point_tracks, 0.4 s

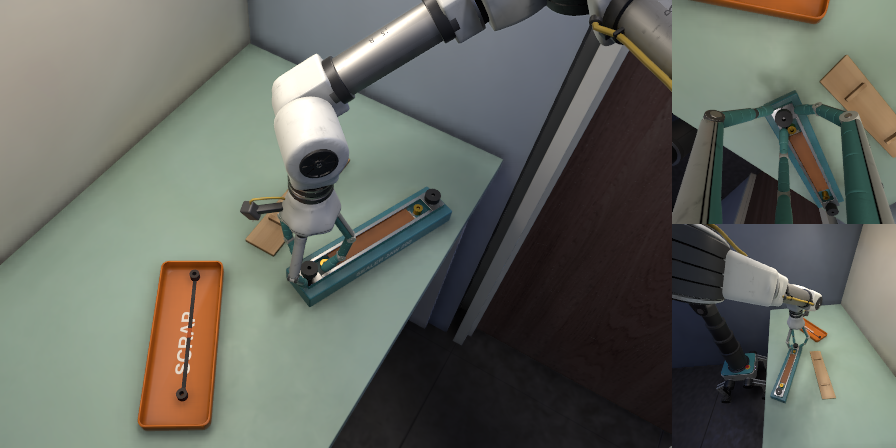R -43 70 957, -5 58 82, 33 -76 56, 37, tips 0 -25 199, 22 12 199, -22 12 200. Base. Camera 881, 5 -57 -82
0: (309.0, 223.4, 0.859)
1: (301.7, 281.8, 0.941)
2: (314.4, 252.7, 0.973)
3: (0.000, -0.025, 0.199)
4: (0.022, 0.012, 0.199)
5: (-0.022, 0.012, 0.200)
base: (0.000, 0.000, 0.000)

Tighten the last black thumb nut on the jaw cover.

0: (309.2, 223.5, 0.859)
1: (321.3, 278.2, 0.946)
2: (295.6, 256.1, 0.968)
5: (-0.022, 0.012, 0.199)
